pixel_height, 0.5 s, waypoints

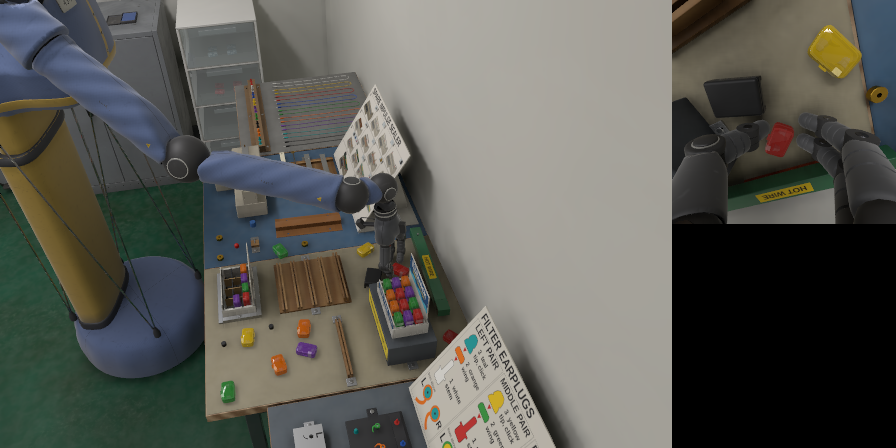R 120 1163 1119, 12 99 -5, 32 1 95, 36, tips 0 -30 177, 15 28 178, -15 28 178. Base. Camera 1188, -2 67 74, 100 3 0

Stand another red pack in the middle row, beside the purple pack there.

R391262024500500500484t500509498i500493499m500492499 B500500500
